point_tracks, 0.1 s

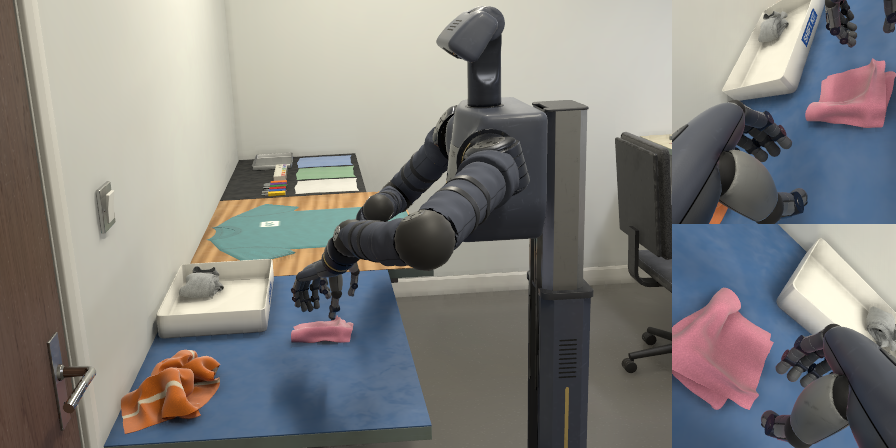R 8 164 1968, 5 97 26, -100 7 -5, 40, tips 15 19 124, 21 75 125, 4 75 125, -13 75 121, -28 77 109. L -27 179 1720, -1 94 34, 64 27 -72, 44, tips 15 -18 124, 21 -76 126, 4 -76 125, -12 -77 122, -28 -79 109. Base. Camera 748, -6 -96 -26
0: (335.8, 243.4, 1.937)
1: (350.7, 290.0, 1.970)
2: (326.0, 291.8, 1.966)
3: (0.015, 0.019, 0.124)
4: (0.021, 0.075, 0.125)
5: (0.004, 0.075, 0.125)
6: (-0.013, 0.075, 0.121)
7: (-0.028, 0.077, 0.109)
10: (322.7, 255.0, 1.679)
11: (331.8, 312.8, 1.697)
12: (312.8, 302.5, 1.743)
13: (0.015, -0.018, 0.124)
14: (0.021, -0.076, 0.126)
15: (0.004, -0.076, 0.125)
16: (-0.012, -0.077, 0.122)
17: (-0.028, -0.079, 0.109)
base: (0.000, 0.000, 0.000)

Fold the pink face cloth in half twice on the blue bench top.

0: (337.6, 247.9, 1.932)
1: (352.9, 294.6, 1.963)
2: (328.1, 296.3, 1.963)
5: (0.004, 0.074, 0.125)
10: (322.3, 255.1, 1.676)
11: (331.4, 313.1, 1.694)
12: (312.4, 302.7, 1.740)
13: (0.015, -0.017, 0.124)
14: (0.021, -0.076, 0.125)
